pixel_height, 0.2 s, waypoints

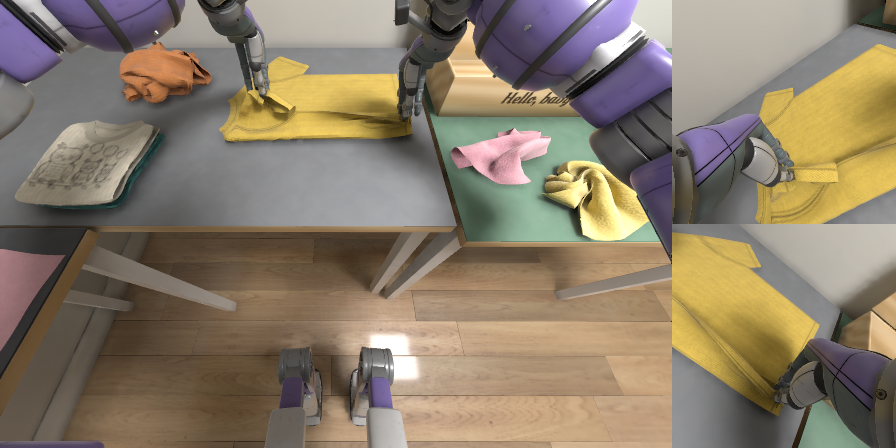R 149 314 442, 2 95 -32, -7 32 94, 0, tips 15 40 125, 21 52 126, 4 50 125, -13 47 121. L -154 282 475, 2 98 -22, 9 -22 -97, 0, tips 14 -39 125, 21 -51 126, 4 -50 125, -12 -47 122. Base. Head 0 62. Camera 361, 0 88 47, 100 0 0

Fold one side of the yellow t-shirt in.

R403112041494503499500t504535482i498478490m501490495r500501501 L264088066495498500500t506464482i498522489m501510495r500500500 B500500500
